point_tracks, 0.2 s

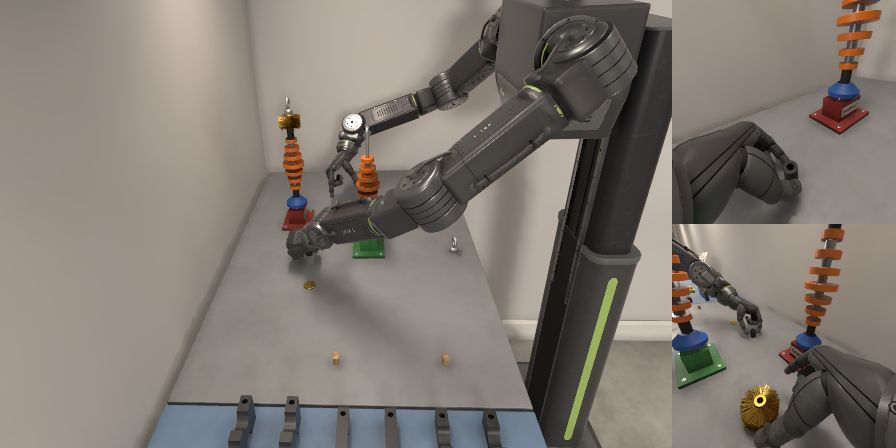R 26 -98 1381, 30 95 -5, -89 26 -37, 51, tips 13 -4 104, 13 82 106, 6 37 62, -8 34 56, -18 33 50. L -70 62 1202, 21 44 87, 95 12 -29, 12, tips 13 -22 105, 13 -56 105, 5 -37 62, -8 -34 55, -18 -33 50. Base. Camera 663, -4 -87 -49
0: (331.4, 149.8, 1.387)
1: (354.7, 186.2, 1.394)
2: (332.9, 192.1, 1.368)
3: (0.013, -0.004, 0.104)
4: (0.013, 0.082, 0.106)
5: (0.006, 0.037, 0.062)
6: (-0.008, 0.034, 0.056)
7: (-0.018, 0.033, 0.050)
10: (293.2, 227.0, 1.097)
11: (313.1, 248.4, 1.197)
12: (301.1, 246.6, 1.207)
13: (0.013, -0.022, 0.105)
14: (0.013, -0.056, 0.105)
15: (0.005, -0.037, 0.062)
16: (-0.008, -0.034, 0.055)
17: (-0.018, -0.033, 0.050)
base: (0.000, 0.000, 0.000)

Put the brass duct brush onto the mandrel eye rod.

0: (331.4, 149.9, 1.386)
1: (354.7, 186.2, 1.394)
2: (332.9, 192.1, 1.368)
3: (0.013, -0.005, 0.105)
6: (-0.008, 0.034, 0.055)
10: (293.2, 227.4, 1.098)
11: (311.8, 248.5, 1.199)
12: (302.2, 247.1, 1.207)
13: (0.013, -0.027, 0.105)
14: (0.013, -0.051, 0.105)
17: (-0.017, -0.033, 0.050)
